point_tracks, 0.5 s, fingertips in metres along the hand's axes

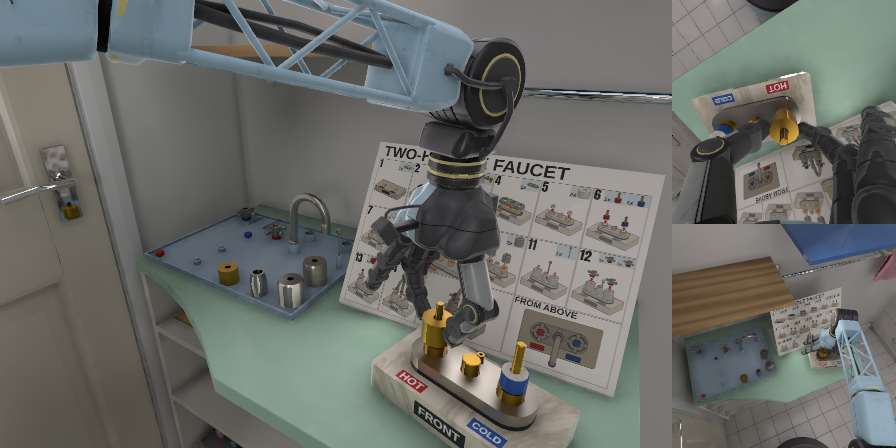R 128 115 513, 0 92 40, -45 -35 82, 33, tips 0 -29 176, 30 107 171, 0 27 178, -30 101 175. Camera 1250, -1 -92 -40
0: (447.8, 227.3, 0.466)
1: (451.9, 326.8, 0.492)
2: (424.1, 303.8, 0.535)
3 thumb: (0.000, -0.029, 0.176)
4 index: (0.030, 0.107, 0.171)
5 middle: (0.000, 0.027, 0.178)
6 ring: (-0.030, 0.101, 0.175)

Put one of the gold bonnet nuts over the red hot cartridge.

0: (447.3, 234.3, 0.469)
1: (447.4, 329.4, 0.501)
2: (427.4, 312.4, 0.533)
3 thumb: (0.000, -0.017, 0.172)
5 middle: (0.000, 0.008, 0.171)
6 ring: (-0.030, 0.107, 0.170)
